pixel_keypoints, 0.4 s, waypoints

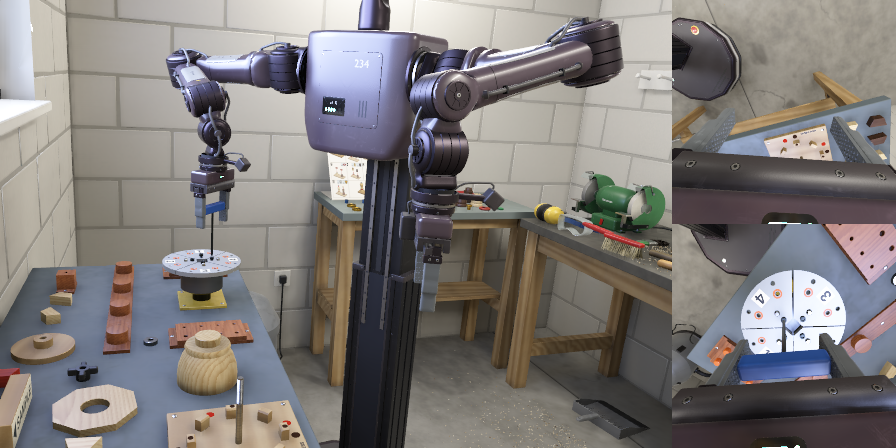R -294 -11 1373, -7 97 25, -41 20 -89, 79. L 133 98 873, -7 97 24, -6 24 -97, 110. Base. Camera 552, 7 -97 -25

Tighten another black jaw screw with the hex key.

R377422501385490499367502504 L595479500 B500500500
